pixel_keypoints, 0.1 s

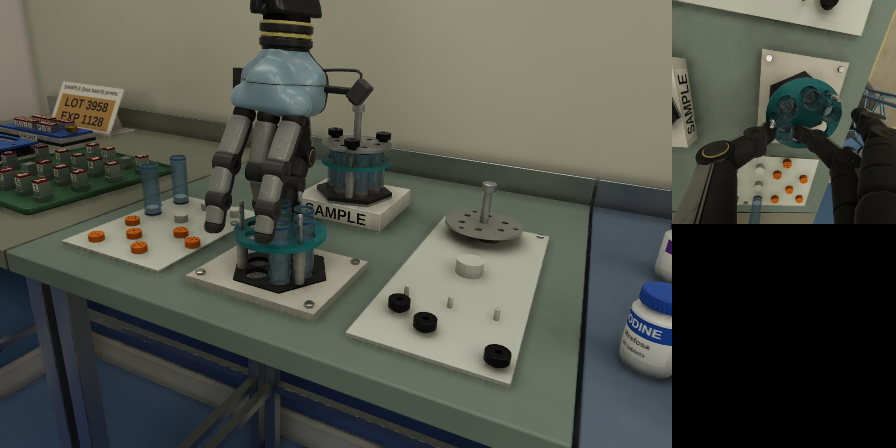R -68 -30 626, -7 95 32, -36 27 -89, 19, tips 0 -22 175, 30 95 176, 0 21 177, -30 95 176. Camera 295, 4 -93 -37

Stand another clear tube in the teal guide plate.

R447314500449459490439466511t500503499i500500500m500496499r500500499
